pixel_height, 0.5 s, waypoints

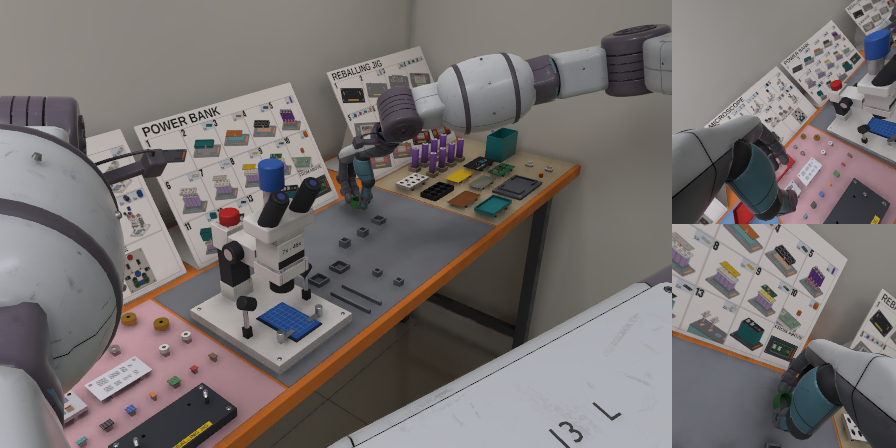R 39 567 1191, 0 100 0, -54 0 84, 24, tips 22 35 153, 30 79 154, 5 79 155. L -297 384 566, 0 100 0, 49 0 -87, 42, tips 21 -27 153, 30 -89 155, 6 -89 154. Base. Camera 608, -1 47 88, 100 2 0

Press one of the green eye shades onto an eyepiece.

R356144169500500500485t501525493i499485495m501492497 L090289225500500500501t500500500 B500500500
